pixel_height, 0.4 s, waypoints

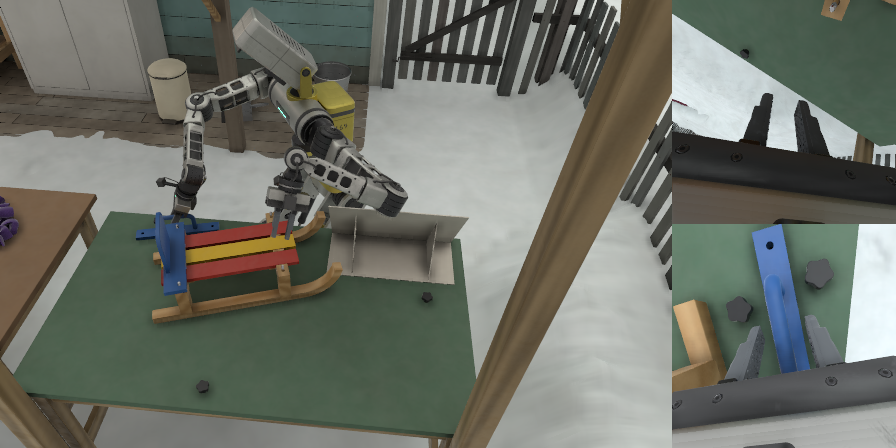R -536 1257 1310, -46 89 -8, -17 0 99, 46. L -128 1008 1002, -19 82 -54, 95 29 10, 26. Base. Camera 1318, 1 69 72, 100 -2 0

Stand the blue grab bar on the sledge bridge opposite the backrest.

R173220058501500499460 L280233310 B500500500
